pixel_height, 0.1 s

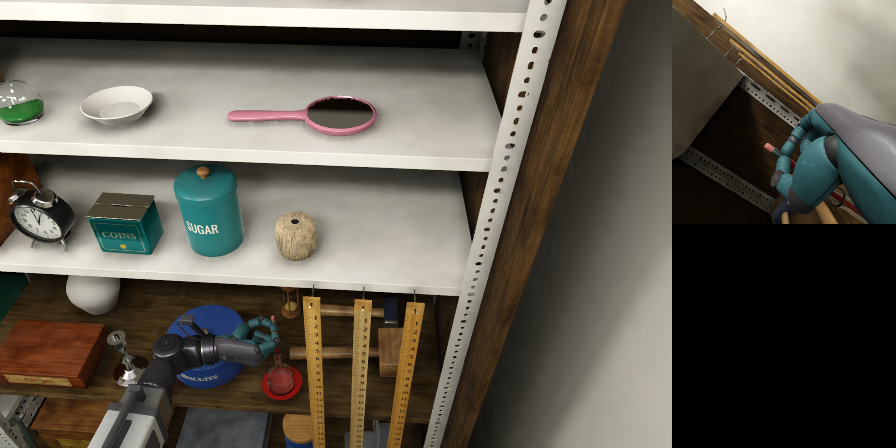R -132 886 689, 70 -4 71, 71 0 -70, 0, tips 17 39 104, 20 53 103, 7 32 72, -8 30 66, -17 31 59. Camera 1129, 0 66 75, 100 0 0

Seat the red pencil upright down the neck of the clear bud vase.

R277328222500500500501t500505496i501496498m500500501r500500499l501500501
